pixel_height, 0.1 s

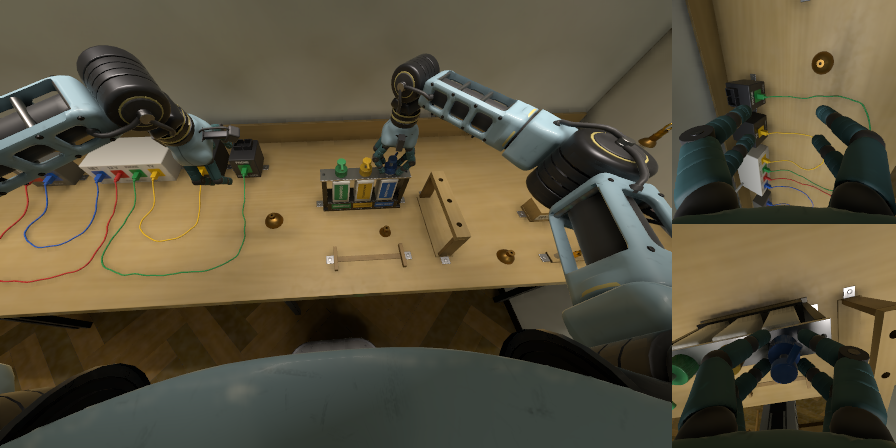R 151 437 460, 0 100 0, 99 0 -15, 27, tips 19 -21 131, 19 22 131, -19 22 131, -19 -22 131. L -255 345 372, -2 90 43, 5 43 -90, 66, tips 19 41 131, 19 -42 131, -19 -42 131, -19 41 131. Base. Camera 595, 0 85 53, 100 0 0

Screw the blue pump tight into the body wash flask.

R390165157500432501500t500500500i500500500m500500500r500499500 L218161250500500500499t500501500m500500500r500500500 B500500500
